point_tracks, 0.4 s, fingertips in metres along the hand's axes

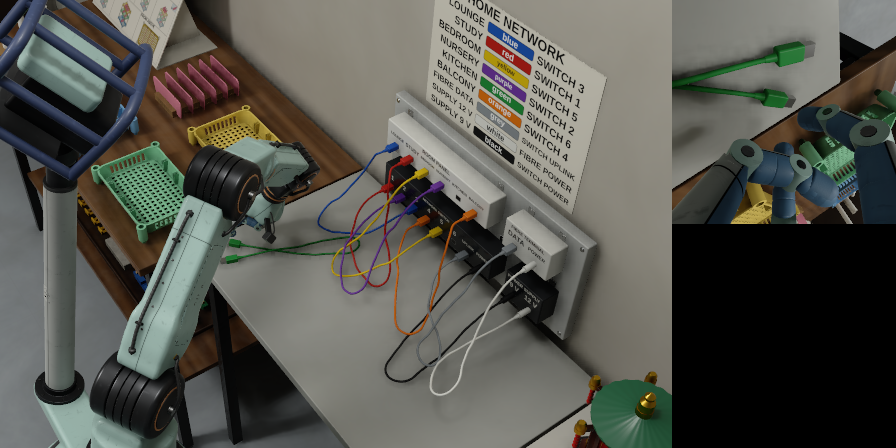R -207 10 2003, -51 50 70, -81 -56 -19, 31, tips 0 28 102, 19 10 147, -19 10 146. Base. Camera 1465, 1 -72 -70
0: (265.0, 198.9, 1.919)
1: (249.6, 233.9, 2.008)
2: (230.2, 220.8, 1.998)
3 thumb: (0.000, 0.028, 0.102)
4 index: (0.019, 0.010, 0.147)
5 middle: (-0.019, 0.010, 0.146)
base: (0.000, 0.000, 0.000)

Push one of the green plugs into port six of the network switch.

0: (265.9, 198.3, 1.919)
1: (249.5, 236.6, 2.001)
2: (228.7, 226.8, 1.984)
4 index: (0.018, 0.010, 0.147)
5 middle: (-0.018, 0.010, 0.146)
